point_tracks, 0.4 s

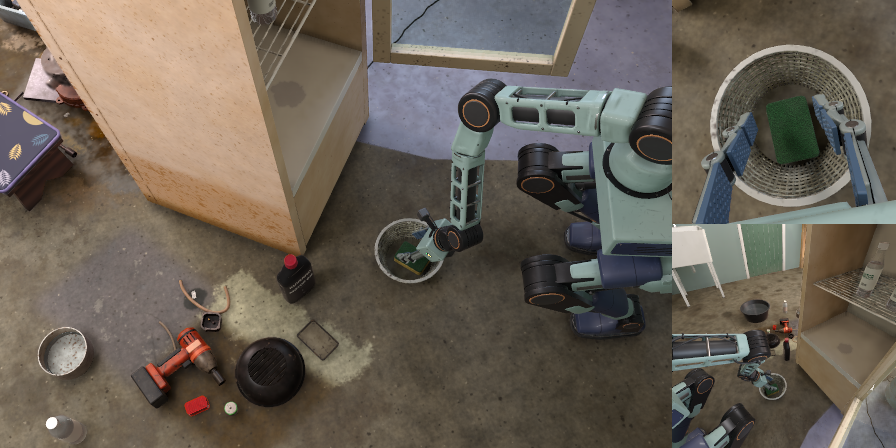R 207 60 2009, -36 12 92, 55 -77 32, 68. Camera 1959, -6 -42 -91
0: (431.4, 240.6, 1.898)
1: (401.9, 257.3, 1.995)
2: (418.5, 232.4, 2.022)

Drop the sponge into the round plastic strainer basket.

0: (437.1, 231.0, 1.828)
1: (401.7, 251.7, 1.919)
2: (425.1, 217.4, 1.956)
